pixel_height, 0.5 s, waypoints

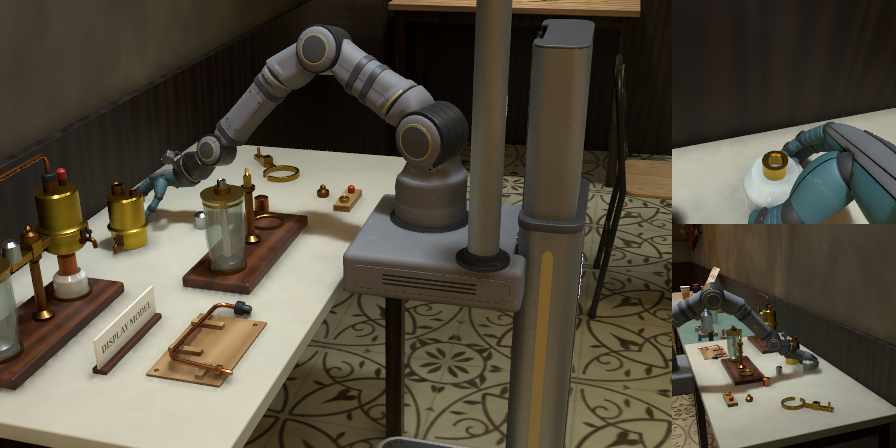R -425 708 1721, -57 75 -35, -52 0 85, 51, tips 13 7 104, 20 71 105, 5 71 105. Base. Camera 733, -1 40 92, 100 3 0

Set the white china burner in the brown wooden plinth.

R146198048500494500482t501520498i500489499m500492499 B500500500
